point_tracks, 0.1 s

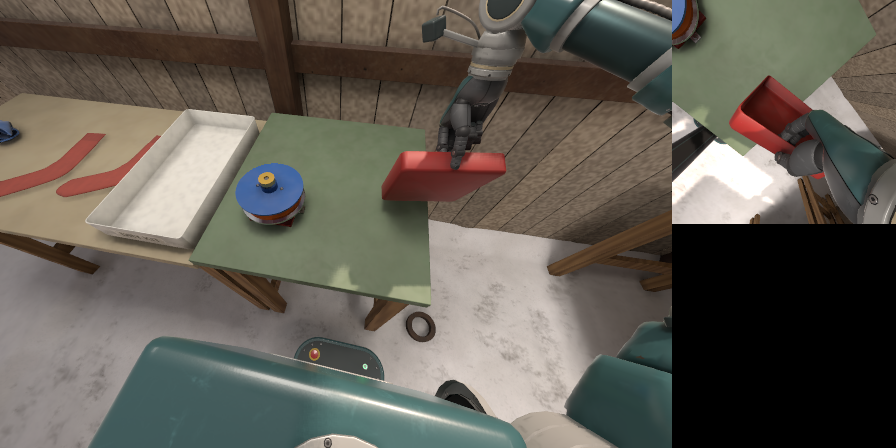R 220 -115 419, -2 99 12, 2 -12 99, 0, tips 15 41 124, 25 54 125, 7 54 125, -10 43 56, -22 41 51. Base. Camera 1368, 0 -52 -85
0: (458.4, 93.4, 0.404)
1: (455.5, 160.8, 0.409)
2: (450.1, 162.4, 0.429)
3: (0.015, 0.041, 0.124)
4: (0.025, 0.054, 0.125)
5: (0.007, 0.054, 0.125)
6: (-0.010, 0.043, 0.056)
7: (-0.022, 0.041, 0.051)
base: (0.000, 0.000, 0.000)

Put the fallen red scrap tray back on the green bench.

0: (437.5, 94.0, 0.402)
1: (449.2, 160.6, 0.409)
2: (442.3, 162.3, 0.429)
3: (0.019, 0.065, 0.114)
4: (0.020, 0.038, 0.117)
5: (0.005, 0.037, 0.115)
6: (-0.010, 0.042, 0.056)
7: (-0.021, 0.041, 0.052)
